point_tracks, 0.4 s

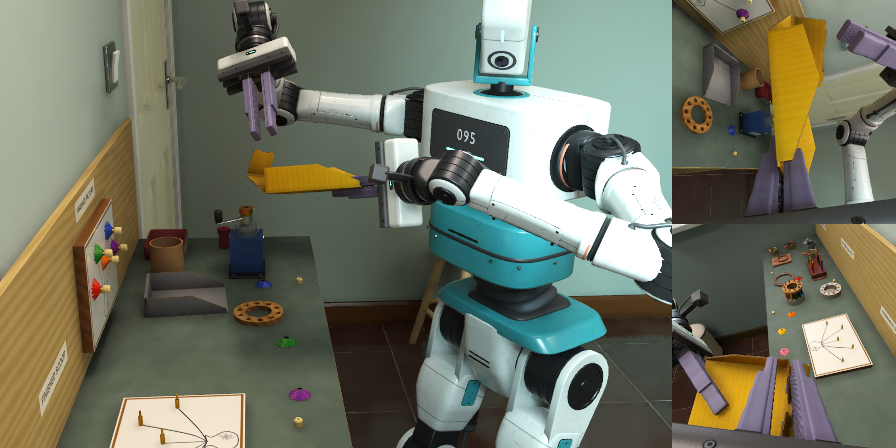R -117 -154 1252, 12 82 -56, -94 28 20, 16. L 9 -57 1271, -60 2 80, -6 -100 -2, 1. Base. Camera 657, 2 -94 -33
0: (257.0, 74.1, 1.319)
1: (272.4, 123.9, 1.248)
2: (251.7, 130.7, 1.255)
10: (388.5, 183.4, 1.175)
11: (340.2, 181.5, 1.271)
12: (341.0, 194.6, 1.271)
base: (0.000, 0.000, 0.000)

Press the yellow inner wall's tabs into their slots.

0: (228.4, 88.1, 1.367)
1: (259.8, 123.7, 1.289)
2: (231.5, 142.7, 1.300)
10: (388.6, 183.5, 1.174)
11: (340.3, 181.9, 1.271)
12: (341.1, 194.3, 1.271)
